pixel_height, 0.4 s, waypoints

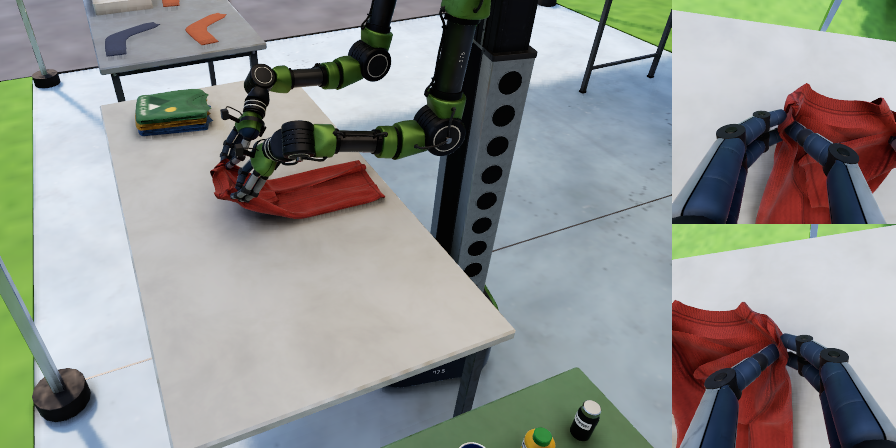R -295 811 1292, -52 79 -33, -44 8 89, 0, tips 0 -13 145, 12 4 147, -12 5 147. L -245 803 1133, -60 79 -14, -33 -8 94, 0, tips 0 9 145, 12 -6 147, -12 -5 147. Base. Camera 912, 0 62 78, 100 0 0

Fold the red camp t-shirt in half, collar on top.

R233153121490500523500t500531481i500475485m500475485 L245183133490500523500t500470481i500525486m500525486 B500500500
